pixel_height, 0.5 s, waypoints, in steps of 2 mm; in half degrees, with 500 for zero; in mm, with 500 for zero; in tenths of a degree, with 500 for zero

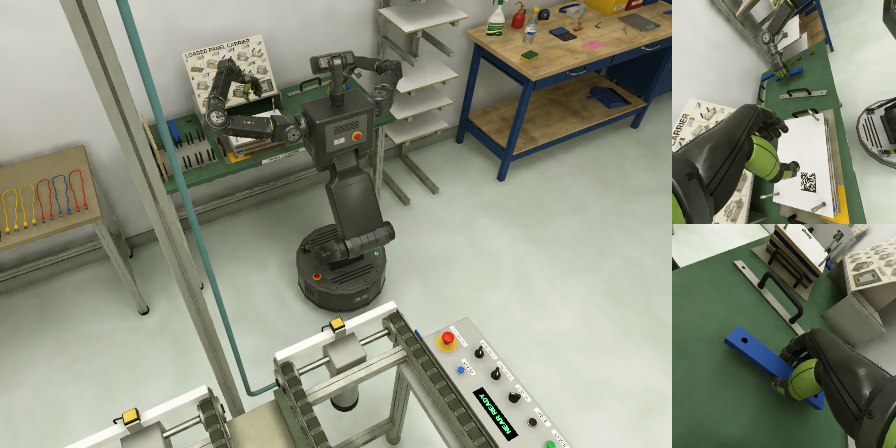R -15 1549 2403, 0 100 0, -89 0 -45, 24, tips 17 28 124, 21 67 125, 4 67 125, -13 65 122, -27 65 109. L -400 1275 2004, 0 100 0, -64 0 -77, 50, tips 15 -15 124, 21 -79 125, 4 -79 125, -12 -80 122, -28 -82 109. Base. Camera 2442, -1 73 68, 100 1 0

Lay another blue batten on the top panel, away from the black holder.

R321097474500500500486t498522493i500487497m500494498r501496499l500501500 L252096584500500500499t500500500r500500500l500500500 B500501500
